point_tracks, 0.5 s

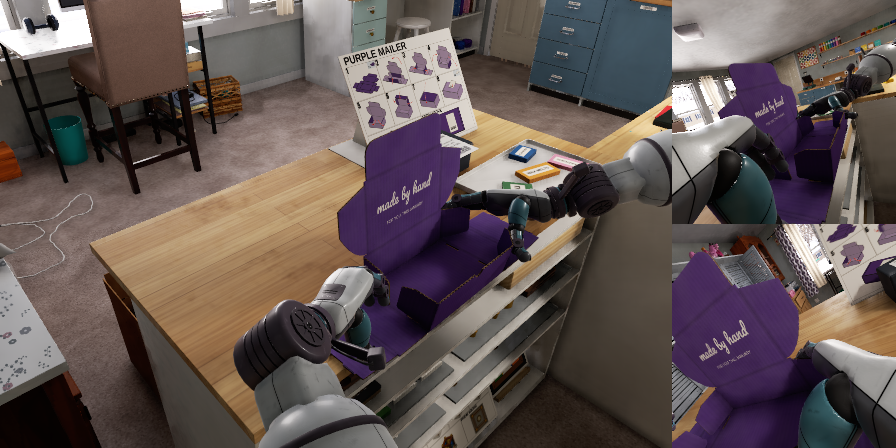R 270 30 1022, -66 69 -29, -68 -39 62, 119, tips 21 -41 133, 30 155 135, 6 157 135. L 58 155 800, 37 53 76, -13 84 -52, 69, tips 21 -13 154, 30 -103 155, 6 -103 155. Base. Camera 652, 0 -82 -57
0: (507.7, 196.9, 1.057)
1: (504.6, 253.7, 0.979)
2: (444.3, 224.6, 1.065)
3: (0.021, -0.041, 0.133)
4: (0.030, 0.155, 0.135)
5: (0.006, 0.157, 0.135)
10: (344.9, 290.3, 0.708)
11: (370.0, 352.3, 0.777)
12: (375.5, 297.2, 0.823)
13: (0.021, -0.013, 0.154)
14: (0.030, -0.103, 0.155)
15: (0.006, -0.103, 0.155)
base: (0.000, 0.000, 0.000)

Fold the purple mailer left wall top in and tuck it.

0: (507.7, 197.1, 1.057)
1: (504.6, 253.8, 0.979)
2: (444.3, 224.8, 1.065)
3: (0.021, -0.041, 0.132)
4: (0.030, 0.153, 0.135)
10: (352.9, 292.8, 0.705)
11: (358.2, 360.5, 0.771)
12: (383.6, 310.5, 0.814)
15: (0.006, -0.104, 0.155)
